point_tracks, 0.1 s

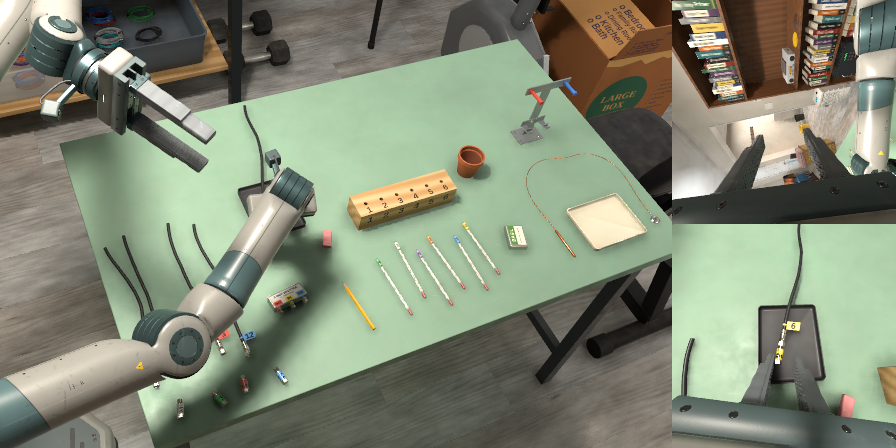R -134 -9 1552, -20 19 96, 97 -11 23, 32. L -194 -109 1048, 82 57 -3, -29 45 84, 66. Camera 2071, 11 -59 -80
0: (279.1, 207.1, 1.437)
1: (259.7, 220.2, 1.547)
2: (283.8, 217.5, 1.558)
10: (131.8, 99.7, 1.051)
11: (196.0, 162.7, 1.084)
12: (203.9, 130.3, 1.012)

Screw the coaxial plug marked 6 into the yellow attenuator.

0: (279.0, 207.2, 1.437)
1: (259.7, 220.2, 1.547)
2: (283.7, 217.6, 1.558)
10: (131.8, 99.8, 1.051)
11: (196.0, 162.8, 1.084)
12: (203.9, 130.4, 1.012)
